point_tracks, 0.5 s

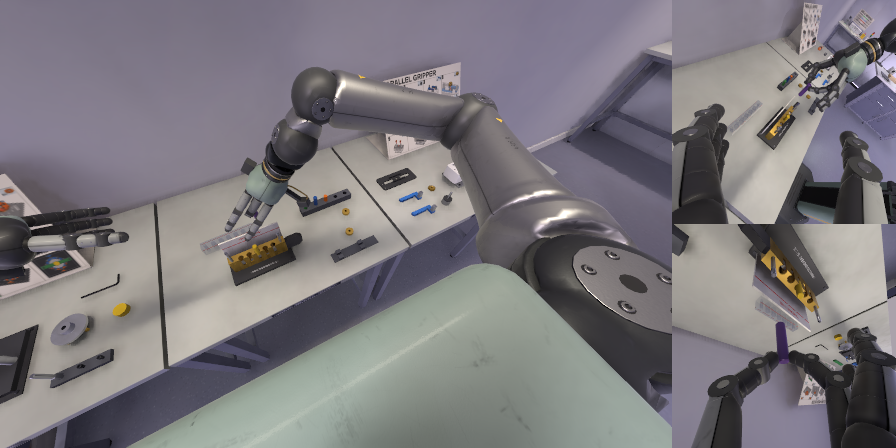R -202 -44 546, -57 41 71, -18 79 -59, 8, tips 0 -14 144, 23 78 145, 0 12 146, -23 77 145. L -421 10 413, 62 -17 76, 78 18 -60, 126, tips 0 76 145, 23 -74 147, 0 -74 147, -23 -74 147. Base. Camera 652, 0 -58 -82
0: (270.1, 177.6, 0.460)
1: (254.5, 200.6, 0.554)
2: (249.9, 209.2, 0.537)
3: (0.000, -0.014, 0.144)
4: (0.023, 0.078, 0.145)
5: (0.000, 0.012, 0.146)
6: (-0.023, 0.077, 0.145)
10: (-10.0, 244.1, 0.322)
11: (114.6, 236.9, 0.370)
12: (100.8, 221.3, 0.457)
13: (0.000, 0.076, 0.145)
14: (0.023, -0.074, 0.147)
15: (0.000, -0.074, 0.147)
16: (-0.023, -0.074, 0.147)
base: (0.000, 0.000, 0.000)

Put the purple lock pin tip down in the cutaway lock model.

0: (253.2, 216.9, 0.490)
1: (240.4, 233.8, 0.582)
2: (237.0, 240.2, 0.570)
3: (0.000, -0.005, 0.140)
5: (0.000, -0.004, 0.140)
10: (-10.3, 244.2, 0.322)
11: (114.3, 236.9, 0.370)
12: (100.6, 221.4, 0.457)
